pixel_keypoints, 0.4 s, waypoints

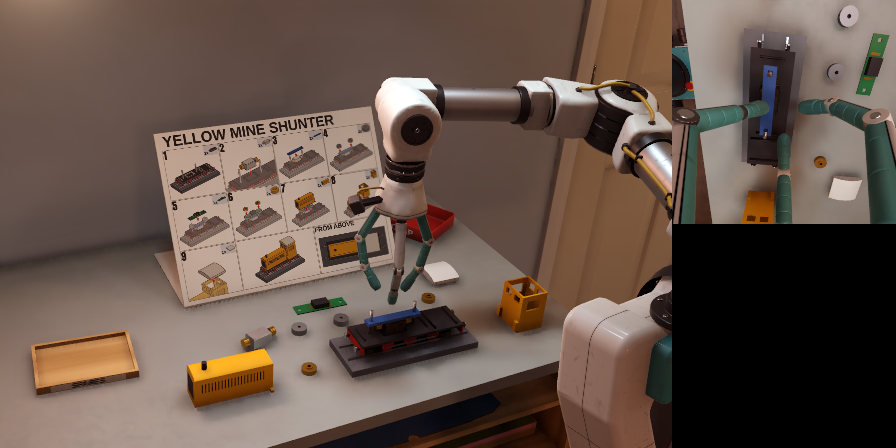R 89 103 1417, -6 87 49, -1 -49 87, 37, tips 0 -25 199, 22 12 199, -22 12 199. Camera 878, 5 -87 -48

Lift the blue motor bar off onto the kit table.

R586500497578614495579583498t500500500i500500500m500500500
